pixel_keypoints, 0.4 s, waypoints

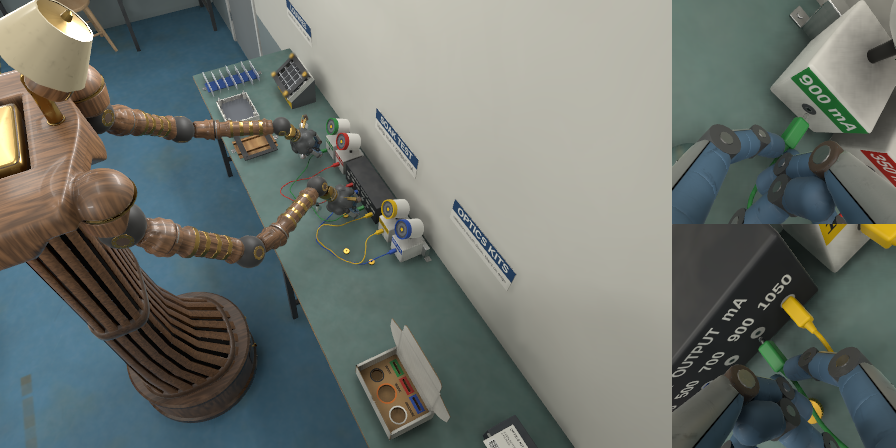R 83 -65 2084, 55 28 78, -73 61 29, 0, tips 0 19 149, 13 1 175, 0 -24 109, -9 1 172. L -81 -347 2297, 55 26 80, 71 -64 -28, 0, tips 0 -19 151, 12 -1 174, 0 24 108, -10 -1 175. Base. Camera 1688, -2 -59 -80

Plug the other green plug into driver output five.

R505461501522473501518477501t500504495i492499495m500499505r506500496 L469374501486387501483392501t500496495i492500495m500501504r508500496 B500500500
